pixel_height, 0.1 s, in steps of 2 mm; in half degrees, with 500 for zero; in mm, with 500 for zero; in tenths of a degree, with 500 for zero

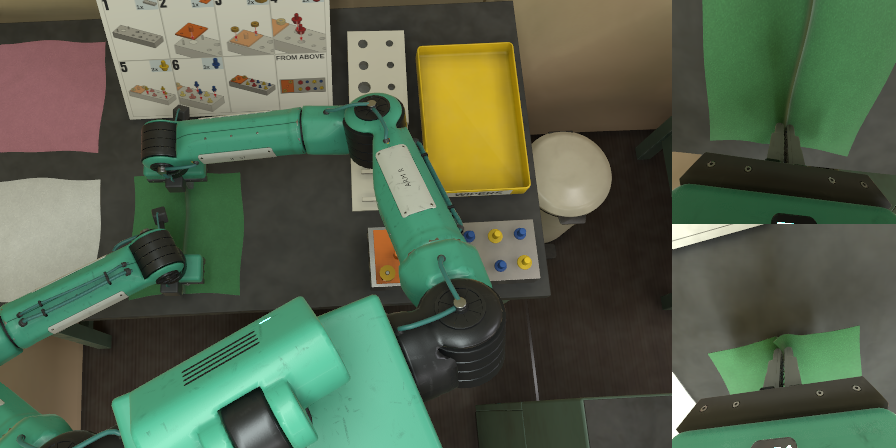R -298 1358 448, 0 100 1, 100 0 2, 3. L -293 1358 252, 0 100 0, 100 0 1, 3. Base. Camera 2221, 0 97 26, 100 0 0

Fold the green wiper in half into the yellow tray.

R186183430500500500503 L183279430500500500503
